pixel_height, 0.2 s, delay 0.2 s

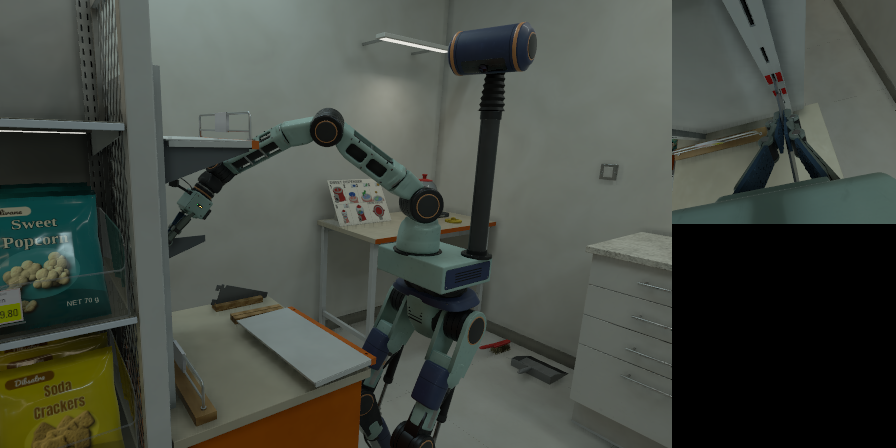R -491 326 1181, -53 77 -36, -57 -1 82, 2. Base. Camera 585, 1 20 98, 100 -3 0

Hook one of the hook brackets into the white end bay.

R156245261499500500498 B500500500
